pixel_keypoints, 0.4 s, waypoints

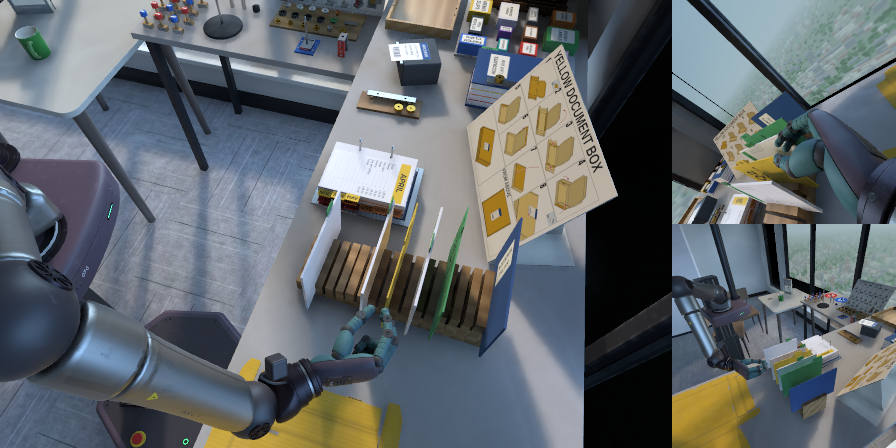R 65 148 710, 40 -70 59, 92 33 -23, 8, tips 15 35 124, 24 59 125, 6 59 125, -10 40 66, -21 39 60. Base. Camera 882, -2 -54 -84

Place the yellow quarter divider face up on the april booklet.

R516732551536632546548640548t500501499i500499500m500500500r500500500l500500500 B500500500
